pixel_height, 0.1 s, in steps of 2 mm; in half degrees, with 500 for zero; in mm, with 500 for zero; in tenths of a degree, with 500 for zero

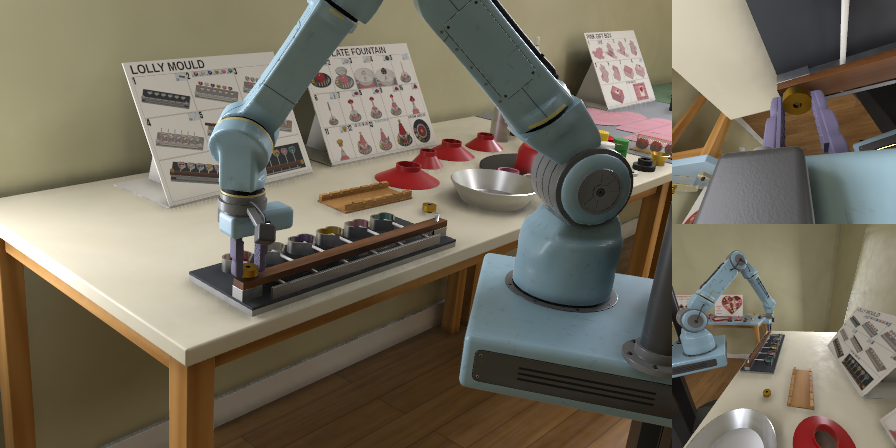R -107 458 1053, 0 100 0, 78 0 62, 27. Base. Camera 1303, 2 34 94, 100 -7 0

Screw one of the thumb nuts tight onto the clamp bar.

R238264423500555499494 B500500500
